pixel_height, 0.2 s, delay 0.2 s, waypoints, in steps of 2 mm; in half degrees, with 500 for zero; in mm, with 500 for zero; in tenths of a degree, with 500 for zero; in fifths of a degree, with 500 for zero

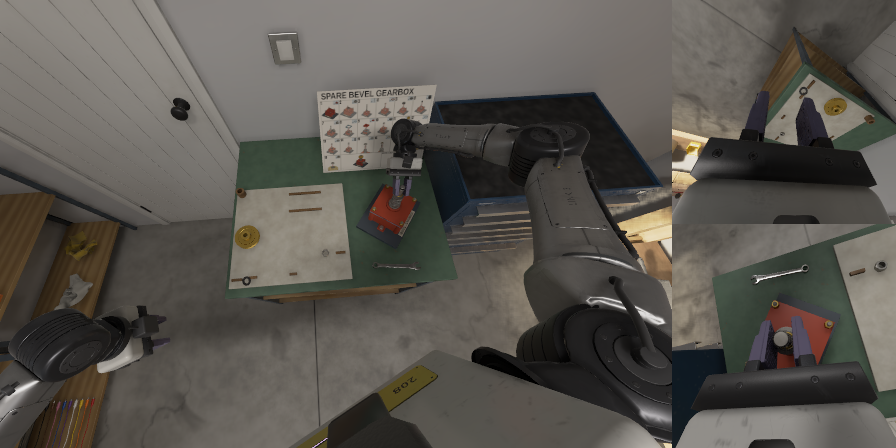R 207 623 365, -2 64 -77, -100 -1 2, 21. L -385 531 -37, 0 100 0, -44 0 90, 36. Base. Head -28 68. Camera 1629, 0 93 38, 100 0 0

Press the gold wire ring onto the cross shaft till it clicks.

R400191505502500500492 L154333549500500500500 B500500500 E501500
